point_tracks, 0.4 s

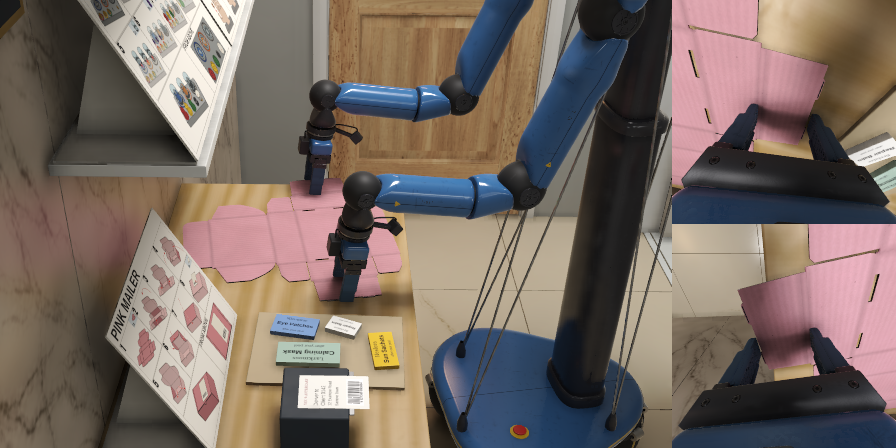R -56 -101 2119, -14 88 46, 18 48 -86, 70. L 15 120 1767, -15 82 55, 16 57 -80, 70. Base. Camera 1061, 1 -85 -53
0: (318.6, 136.0, 2.064)
1: (309.2, 173.5, 2.158)
2: (314.9, 189.7, 2.080)
10: (352.4, 234.3, 1.701)
11: (346.4, 296.6, 1.731)
12: (339.0, 268.7, 1.803)
base: (0.000, 0.000, 0.000)

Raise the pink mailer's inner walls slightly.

0: (318.9, 137.4, 2.055)
1: (309.6, 174.9, 2.149)
2: (315.3, 191.4, 2.072)
10: (351.1, 231.9, 1.707)
11: (345.3, 293.8, 1.738)
12: (338.0, 265.9, 1.810)
